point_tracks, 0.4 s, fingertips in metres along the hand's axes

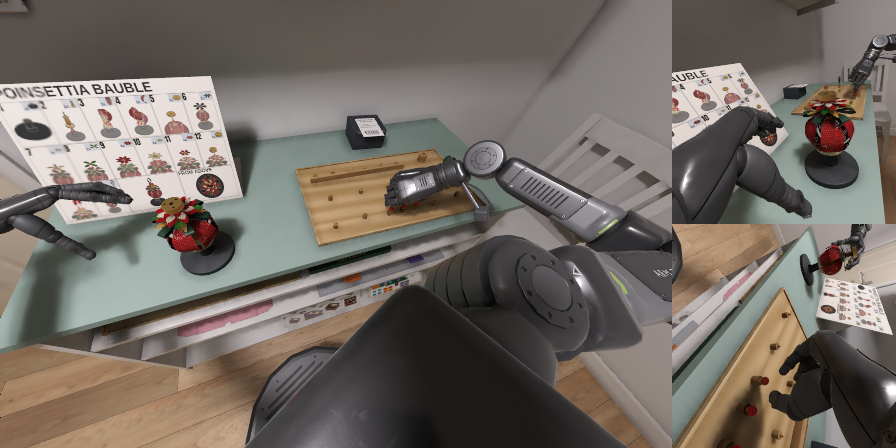R 161 -59 607, -21 16 97, -95 20 -24, 13, tips 15 27 124, 15 66 125, 7 44 75, -9 40 66, -22 39 60. L -436 4 424, 61 41 68, -44 89 -14, 96, tips 15 12 123, 21 -106 124, 4 -106 125, -13 -107 122, -28 -104 102. Base. Head -43 49. Camera 1304, 7 -59 -80
0: (419.6, 187.4, 0.491)
1: (399.6, 200.1, 0.611)
2: (388.9, 202.2, 0.603)
3 thumb: (0.015, 0.027, 0.124)
4 index: (0.015, 0.066, 0.125)
5 middle: (0.007, 0.044, 0.075)
6 ring: (-0.009, 0.040, 0.066)
7 little: (-0.022, 0.039, 0.060)
10: (2.1, 193.5, 0.343)
11: (86.6, 252.8, 0.416)
12: (122.2, 198.3, 0.433)
13 thumb: (0.015, 0.012, 0.123)
14 index: (0.021, -0.106, 0.124)
15 middle: (0.004, -0.106, 0.125)
16 ring: (-0.013, -0.107, 0.122)
17 little: (-0.028, -0.104, 0.102)
base: (0.000, 0.000, 0.000)
head: (-0.742, 0.855)

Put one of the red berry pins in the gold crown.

0: (418.4, 189.2, 0.495)
1: (398.9, 201.5, 0.615)
2: (388.3, 203.6, 0.608)
4 index: (0.015, 0.067, 0.125)
7 little: (-0.021, 0.039, 0.060)
10: (1.8, 193.6, 0.343)
11: (86.5, 252.8, 0.416)
12: (122.0, 198.2, 0.433)
